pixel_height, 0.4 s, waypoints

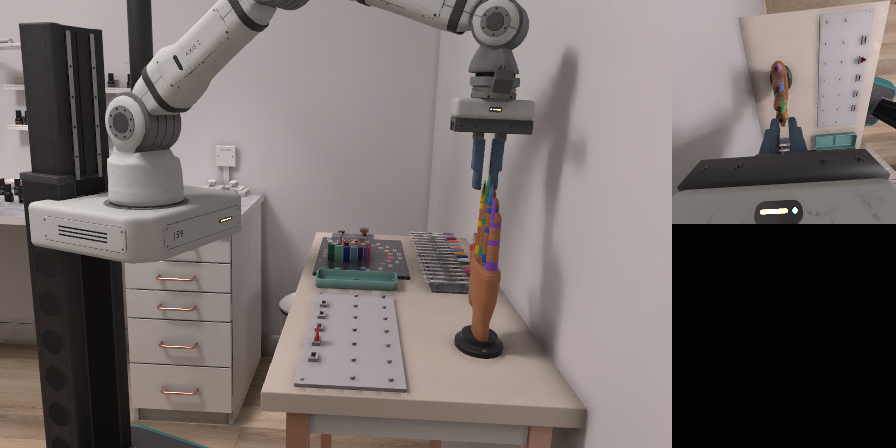R 227 120 845, -1 100 1, -100 -1 5, 12. Base. Camera 361, 1 22 98, 100 -3 0

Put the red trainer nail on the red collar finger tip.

R449168259499500500505 B500500500
